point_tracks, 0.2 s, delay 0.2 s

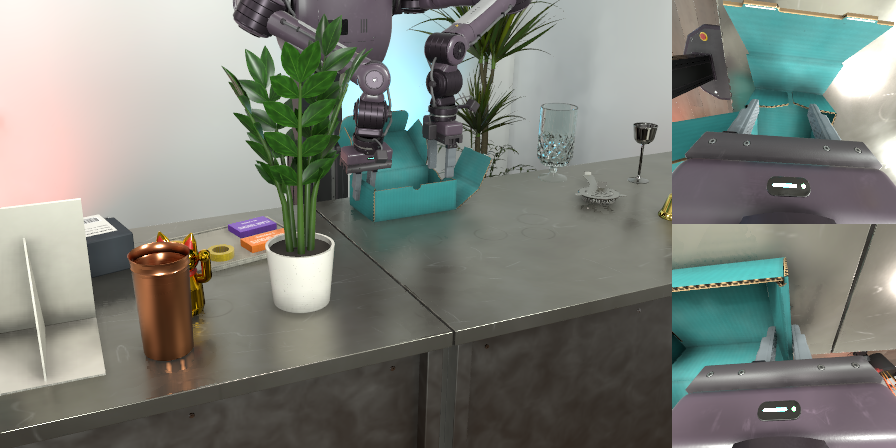R 63 -72 1760, -7 84 55, -93 15 -35, 21. L 253 -136 1815, 1 93 36, 39 33 -86, 71. Base. Camera 603, -1 -93 -36
0: (366.2, 147.1, 1.695)
1: (369.5, 191.4, 1.767)
2: (353.6, 193.8, 1.753)
10: (441.7, 118.2, 1.771)
11: (449.3, 171.9, 1.776)
12: (430.2, 161.9, 1.854)
base: (0.000, 0.000, 0.000)

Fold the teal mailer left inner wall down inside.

0: (369.3, 162.2, 1.683)
1: (364.3, 197.3, 1.777)
2: (353.4, 199.0, 1.767)
10: (441.9, 121.4, 1.774)
11: (449.8, 175.0, 1.777)
12: (430.7, 165.4, 1.855)
